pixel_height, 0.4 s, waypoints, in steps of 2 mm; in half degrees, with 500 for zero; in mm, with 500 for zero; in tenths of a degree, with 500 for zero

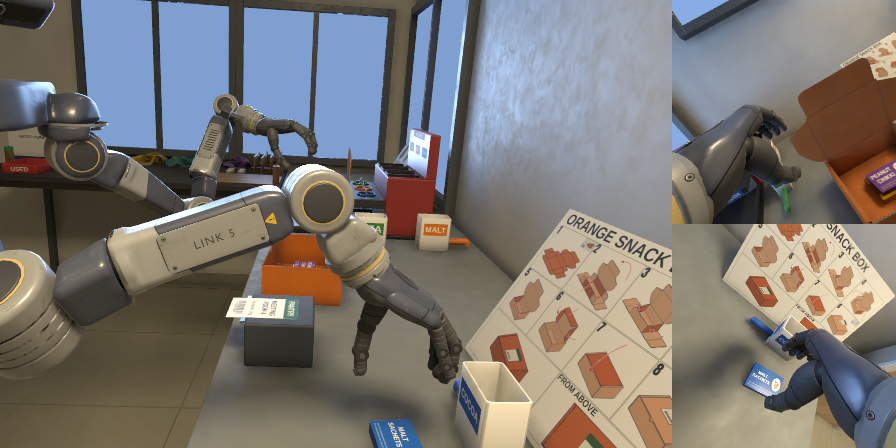R 95 310 529, -1 100 0, 99 1 15, 79, tips 15 0 125, 21 94 125, 4 94 126, -13 94 122, -28 94 107. L -88 154 1245, 52 81 -27, -82 56 10, 62, tips 15 -8 125, 21 -86 126, 4 -86 126, -12 -86 121, -27 -88 109. Base. Camera 1204, 1 25 97, 100 -6 0

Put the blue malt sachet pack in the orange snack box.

R401415416500500499499t500500500i500500500m500500500r500500500l500502500 L297156525500500500501t500500500i500500500r500500500l500500500 B500500500
